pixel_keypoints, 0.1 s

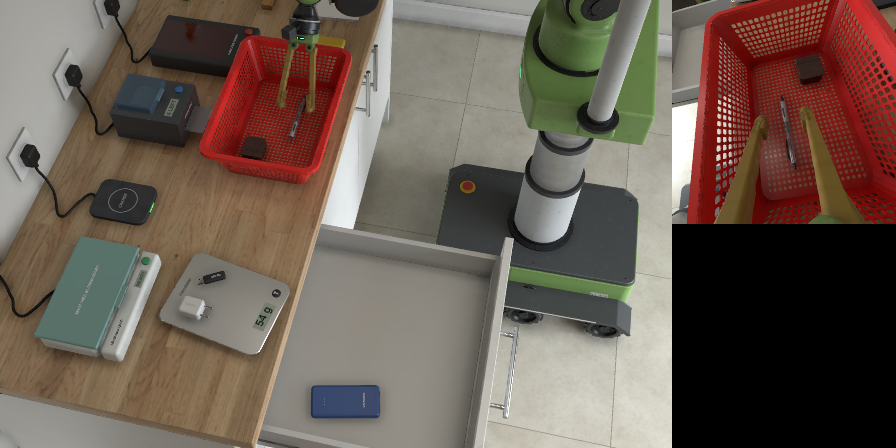R -90 -270 1894, -13 94 33, -97 -19 16, 50. Camera 2404, -3 -55 -84

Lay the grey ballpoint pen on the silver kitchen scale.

R465247507471329507447323506
